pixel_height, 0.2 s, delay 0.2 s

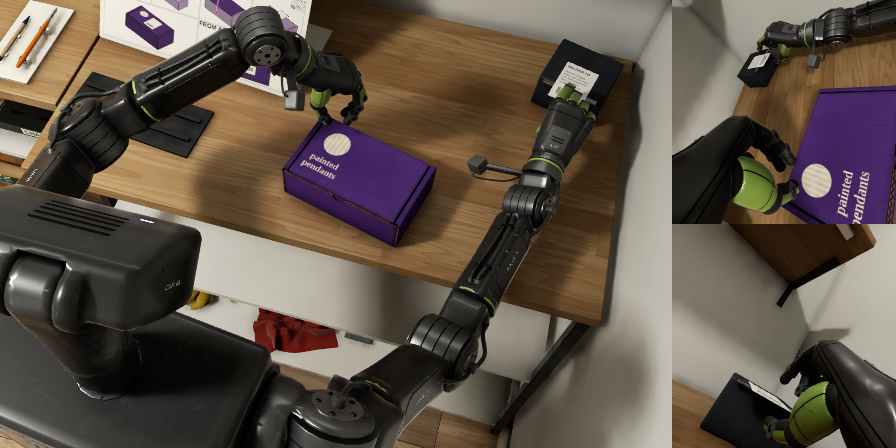R 400 982 794, 39 46 80, 24 -89 40, 27, tips 15 17 124, 16 74 125, 6 44 75, -10 40 66, -21 39 59. L 9 934 728, 1 100 0, -96 1 -28, 15, tips 15 -32 125, 23 -62 126, 6 -62 125, -10 -41 66, -21 -39 60. Base. Camera 1068, 1 87 49, 100 -1 0

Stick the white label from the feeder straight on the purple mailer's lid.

R565099083500500500491t500506500i500493500m500500500r500500500l499500500 L336116134500500500501t500500500i500499500m500499501r500500500l500500500 B500500500
